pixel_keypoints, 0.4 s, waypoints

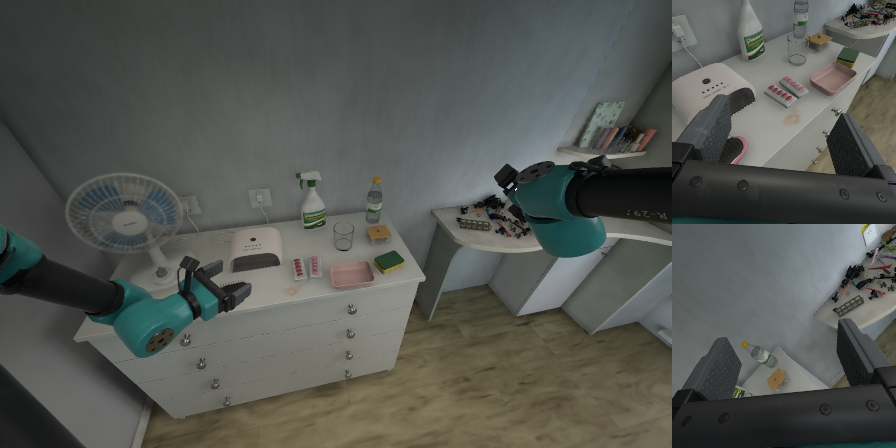R 415 -86 579, 25 -47 85, 85 53 4, 94. L -260 137 647, 53 -33 78, 81 49 -33, 94. Camera 715, 0 -79 -61

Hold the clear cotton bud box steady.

R703474515660423515702461512 L353617512415597510385559511
